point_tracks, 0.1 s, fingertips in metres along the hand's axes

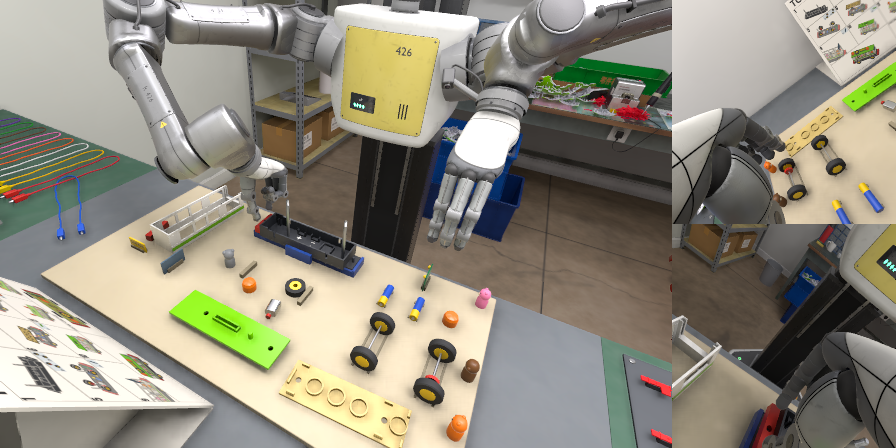R -154 -35 757, -6 80 60, 47 -50 72, 18, tips 14 23 134, 17 68 136, 7 47 80, -11 43 71. L 170 -15 526, -6 80 60, 47 -51 73, 104, tips 9 10 133, 25 -112 135, 6 -113 135, -11 -113 131. Base. Camera 505, 6 -80 -59
0: (259.2, 155.7, 0.685)
1: (257.5, 211.2, 0.743)
2: (268.6, 202.8, 0.770)
3 thumb: (0.014, 0.023, 0.134)
4 index: (0.017, 0.068, 0.136)
5 middle: (0.007, 0.047, 0.080)
6 ring: (-0.011, 0.043, 0.071)
10: (473.1, 136.5, 0.454)
11: (458.3, 194.2, 0.571)
12: (438.8, 234.6, 0.481)
13 thumb: (0.009, 0.010, 0.133)
14 index: (0.025, -0.112, 0.135)
15 middle: (0.006, -0.113, 0.135)
16 ring: (-0.011, -0.113, 0.131)
base: (0.000, 0.000, 0.000)

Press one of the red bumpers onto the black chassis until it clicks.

0: (259.5, 156.4, 0.686)
1: (258.7, 211.0, 0.746)
2: (267.9, 204.0, 0.769)
3 thumb: (0.015, 0.027, 0.134)
4 index: (0.017, 0.062, 0.136)
10: (473.1, 136.5, 0.454)
11: (458.2, 194.2, 0.571)
12: (438.7, 234.7, 0.481)
